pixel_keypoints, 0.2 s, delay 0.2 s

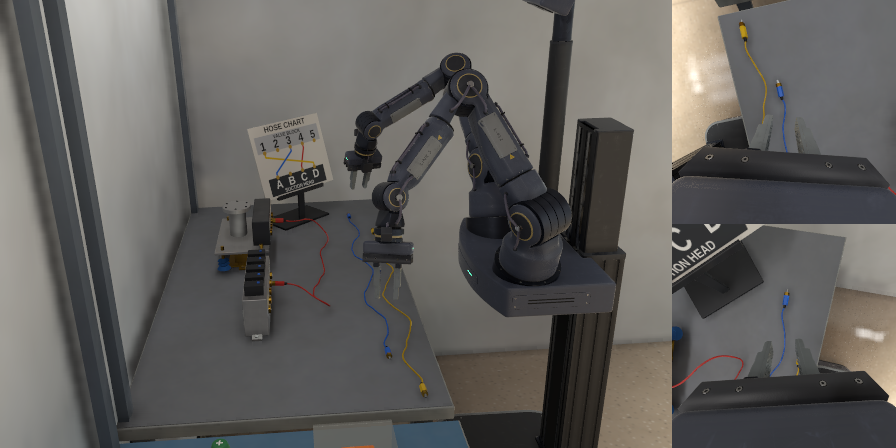R 73 -129 2199, -12 77 63, 94 -11 32, 32. L 117 161 1563, -3 100 6, -97 -4 22, 32. Base. Camera 1715, -3 -93 -38

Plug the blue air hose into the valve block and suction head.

R516409528506453532522450526 L546544495536622489559621497 B500500500
